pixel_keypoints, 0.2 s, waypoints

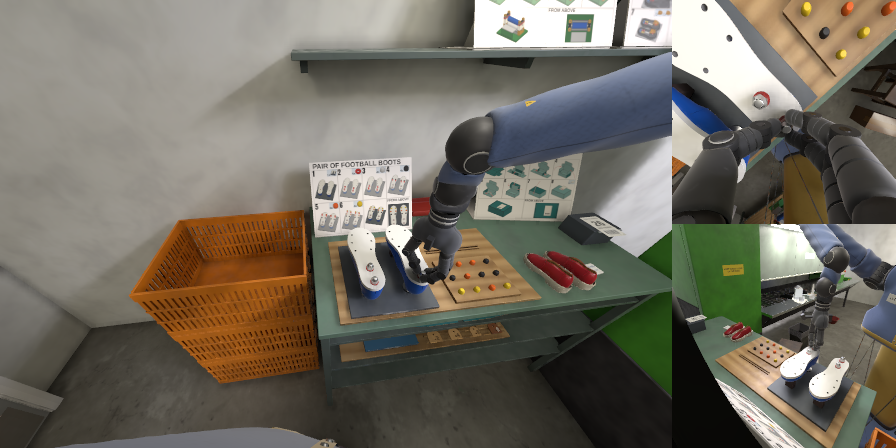R 238 128 615, 1 77 64, 75 42 -51, 3, tips 0 -15 177, 15 10 178, -15 12 178. Base. Camera 640, 0 -77 -64

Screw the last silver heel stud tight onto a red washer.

R597521502583566500587571502t500513494i500492496m500489495 B500500500
